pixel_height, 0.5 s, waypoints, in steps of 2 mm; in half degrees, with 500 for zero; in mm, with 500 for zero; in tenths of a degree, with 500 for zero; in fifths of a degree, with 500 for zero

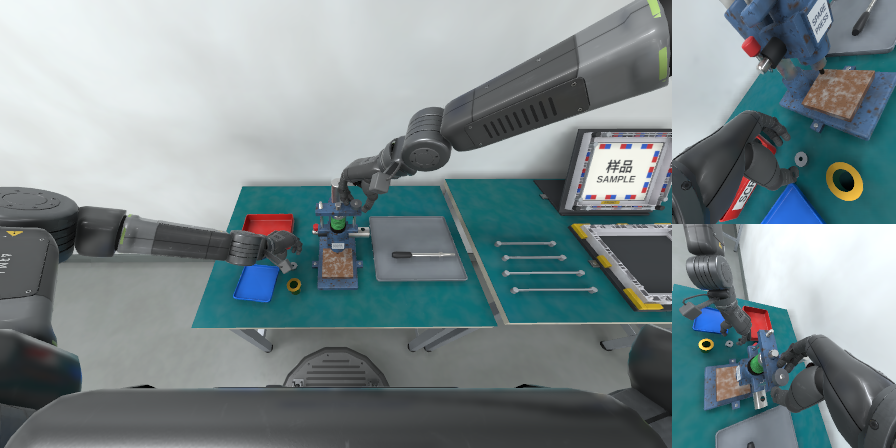R 49 388 360, 0 100 -1, -79 1 62, 30, tips 15 24 124, 23 69 126, 6 69 125, -10 40 66, -21 40 59. L -145 633 350, 0 100 0, -50 0 -87, 41, tips 15 -19 125, 24 -75 125, 6 -75 125, -10 -40 66, -21 -39 59. Base. Head 0 52. Camera 1444, 0 79 61, 100 0 0

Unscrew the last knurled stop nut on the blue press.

R356202528501554500501t500500500i500500500m500500500r500500500l499500499 L289257406500500500501t500499500i500501500m500500500r500500499l500500500 B500500500
